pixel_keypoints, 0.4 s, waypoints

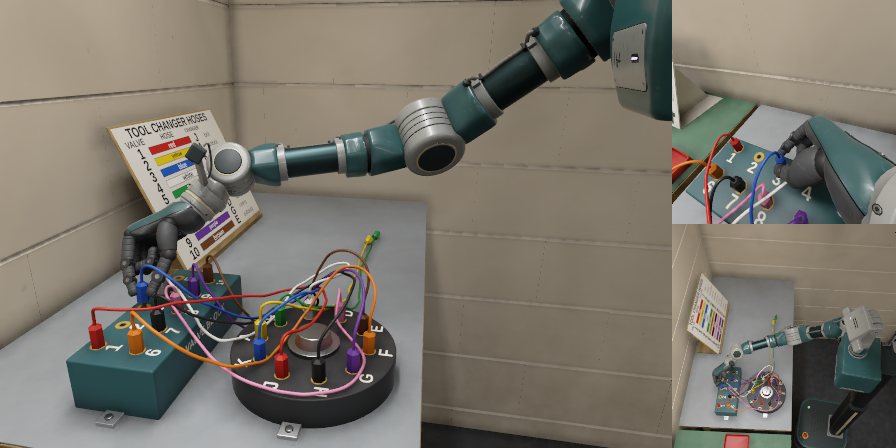R -278 90 671, -3 93 -36, -100 -1 8, 2, tips 13 34 125, 18 57 126, 6 45 63, -10 43 55, -22 42 51. Base. Camera 404, 1 -95 -32

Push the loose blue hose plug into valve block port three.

R323484504315599504303599504t506531487i504470485m500500500r500500500l500500501 B500500500
